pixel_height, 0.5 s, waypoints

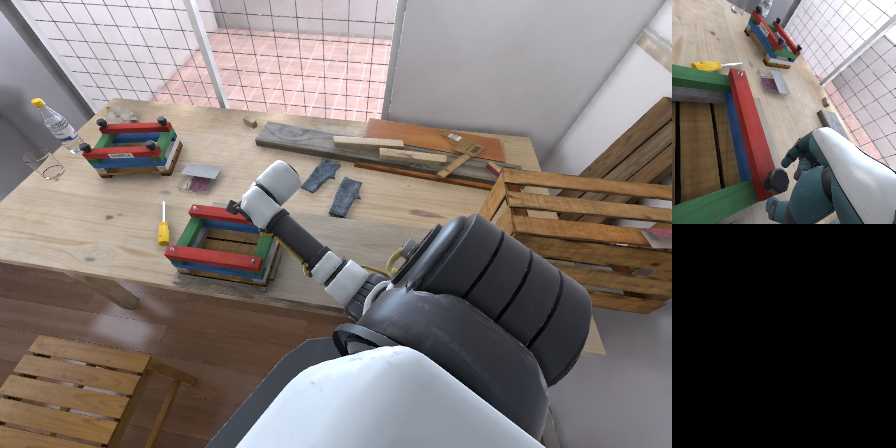R -186 631 500, 1 100 1, -58 0 82, 25, tips 14 19 124, 15 75 125, 6 43 74, -10 41 65, -22 40 58. Base. Head -51 54. Camera 793, 0 81 59, 100 0 0

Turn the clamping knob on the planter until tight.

R267212160498375499499t500500500i500500500m500500500r500500501l501500501 B500500500
